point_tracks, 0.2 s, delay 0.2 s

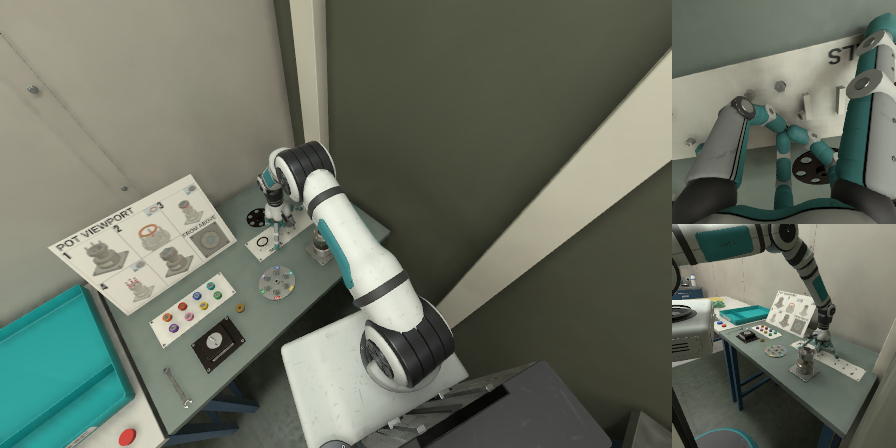R -224 6 1087, 0 60 80, -93 -29 22, 6, tips 0 -10 132, 109 -35 133, 7 9 133, -7 8 132, -105 -34 136. Camera 885, 0 -60 -80
0: (276.3, 205.8, 0.991)
1: (284.2, 225.4, 1.084)
2: (278.7, 223.6, 1.090)
3: (0.000, -0.010, 0.132)
4: (0.109, -0.035, 0.133)
5: (0.007, 0.009, 0.133)
6: (-0.007, 0.008, 0.132)
7: (-0.105, -0.034, 0.136)

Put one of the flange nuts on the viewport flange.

0: (278.4, 200.6, 0.948)
1: (285.7, 221.3, 1.042)
2: (281.3, 219.9, 1.046)
3: (0.000, -0.006, 0.129)
4: (0.107, -0.034, 0.135)
5: (0.004, 0.005, 0.130)
6: (-0.004, 0.005, 0.129)
7: (-0.106, -0.035, 0.135)
